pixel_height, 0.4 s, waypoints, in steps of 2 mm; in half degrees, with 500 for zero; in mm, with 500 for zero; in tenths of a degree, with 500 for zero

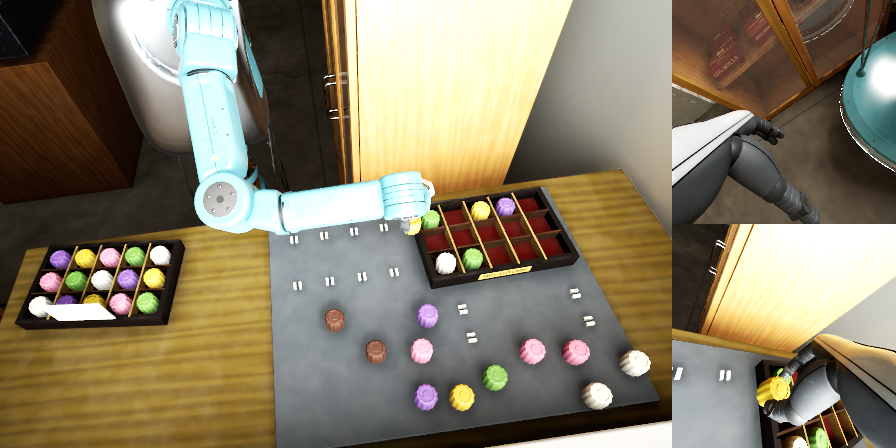R 110 720 525, -1 100 1, 52 0 85, 19, tips 15 22 124, 15 69 126, 6 44 67. L -454 1149 1262, -33 94 -11, -89 -34 -30, 96, tips 15 12 123, 21 -106 124, 4 -106 125. Base. Camera 1642, -5 81 58, 100 6 0

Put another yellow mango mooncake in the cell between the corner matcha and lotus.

R439225456499510499485t501506499i501494499m500500500 L239137247 B500500500
